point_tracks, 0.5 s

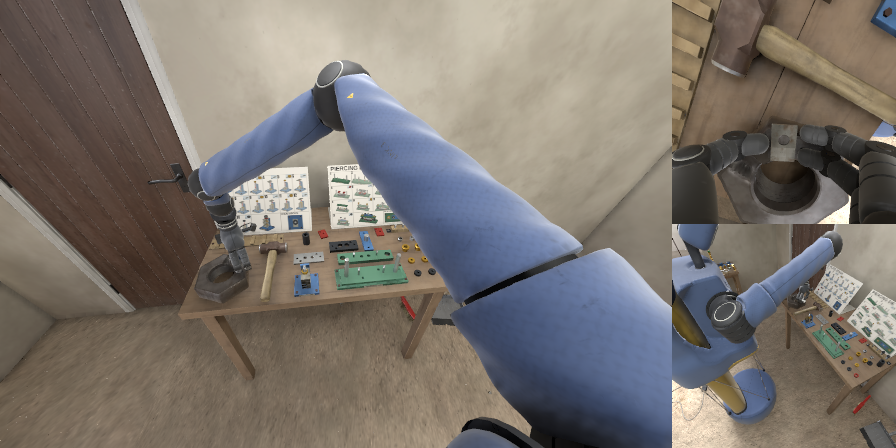R -356 147 849, 0 79 61, 48 53 -70, 34, tips 0 -29 159, 15 27 160, -15 27 160. Base. Head -14 38. Camera 1500, 0 -78 -62
0: (232.3, 238.0, 0.776)
1: (239.9, 257.4, 0.868)
2: (242.6, 266.6, 0.831)
3: (0.000, -0.029, 0.159)
4: (0.015, 0.027, 0.160)
5: (-0.015, 0.027, 0.160)
base: (0.000, 0.000, 0.000)
head: (-0.243, 0.663)

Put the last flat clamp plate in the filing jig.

0: (232.5, 238.0, 0.777)
1: (240.4, 258.5, 0.864)
2: (242.4, 265.4, 0.836)
3: (0.000, -0.023, 0.158)
4: (0.015, 0.019, 0.160)
5: (-0.015, 0.019, 0.160)
